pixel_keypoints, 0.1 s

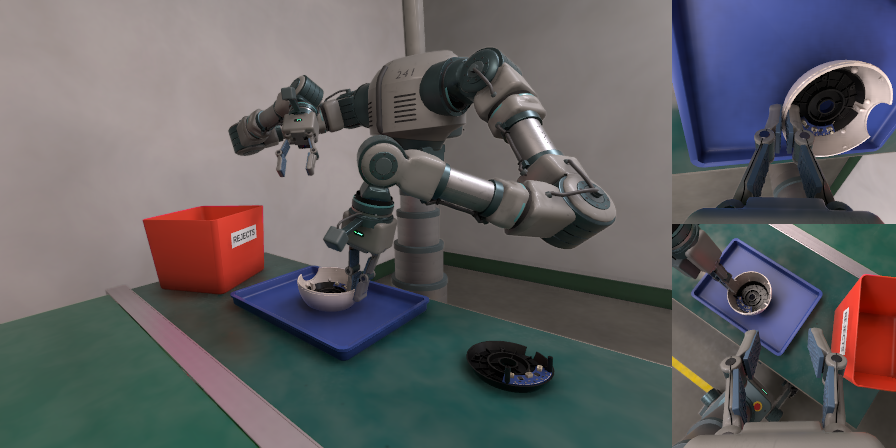R -85 -117 739, -6 88 -47, -98 3 17, 50. L 35 110 587, -14 92 36, -79 -32 52, 3. Camera 264, -6 -98 -19

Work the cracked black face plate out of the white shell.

L532498500515593498524600502
